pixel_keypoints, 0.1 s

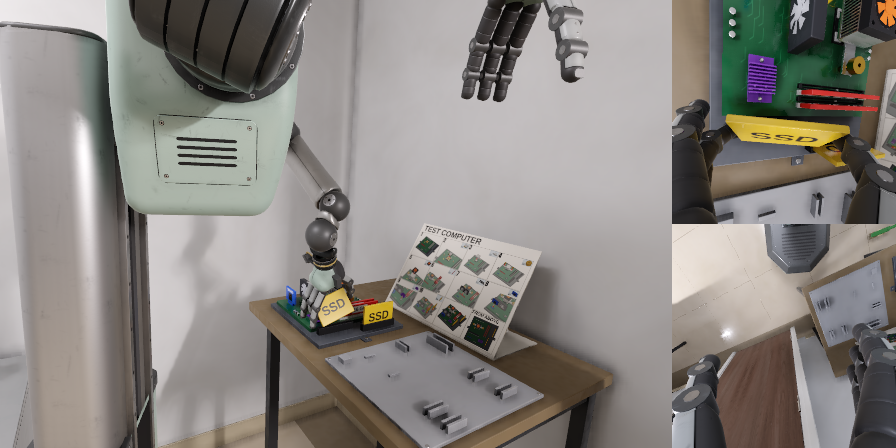R 207 -163 447, -5 98 17, -20 -18 96, 126, tips 0 -75 145, 23 74 147, 0 74 147, -23 74 147. L -11 216 1078, 10 81 58, 81 -41 42, 95, tips 0 59 146, 23 -78 145, 0 -54 147, -23 -77 145. Base. Camera 482, 5 -98 -18

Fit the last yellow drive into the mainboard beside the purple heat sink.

R698122499733262500647296500 L493571495510605497480632502t500487501i500500500m500518500r500500500
